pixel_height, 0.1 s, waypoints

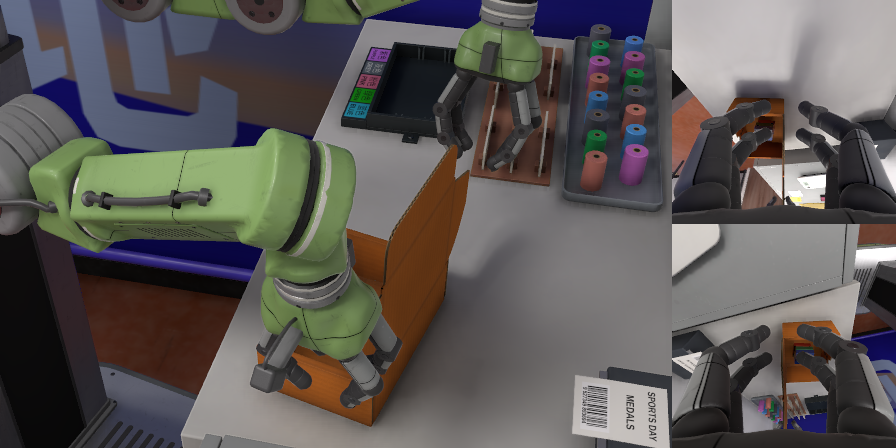R -7 632 566, 10 97 24, -89 -2 45, 29, tips 18 -23 147, 18 22 147, -18 23 147, -18 -23 147. L 163 631 906, -12 97 -23, 89 1 -45, 30, tips 18 23 147, 18 -23 146, -18 -23 146, -18 23 147. Base. Camera 805, 0 63 77, 100 1 0

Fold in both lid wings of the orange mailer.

R333367173500500500501t500500500i500500500m500500500r500500500 L478148174500499500501t500500500i500501500m500500500r500499500 B499500500
